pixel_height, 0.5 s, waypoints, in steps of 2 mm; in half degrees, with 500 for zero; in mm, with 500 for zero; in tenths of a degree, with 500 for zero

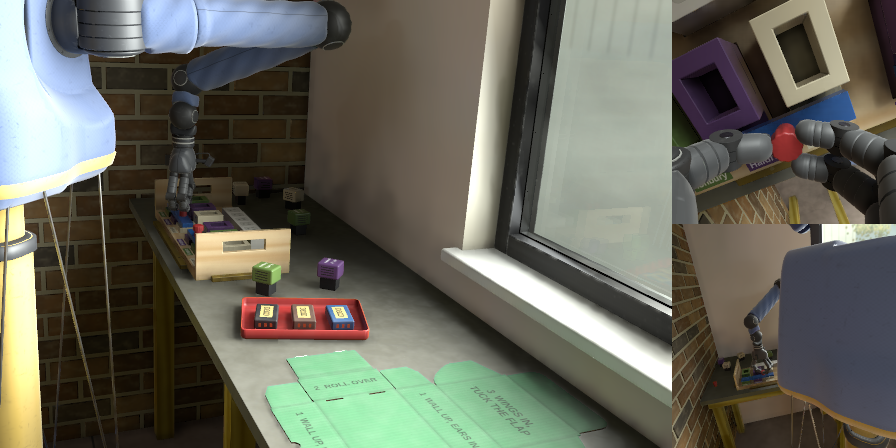R -395 586 2055, 0 100 -1, -8 -1 -100, 16, tips 0 -20 158, 15 18 160, -15 17 159. Base. Camera 1518, 2 28 96, 100 -6 0

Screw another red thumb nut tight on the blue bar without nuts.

R183208466500610500485t500507497i500494497m500495497 B500500500
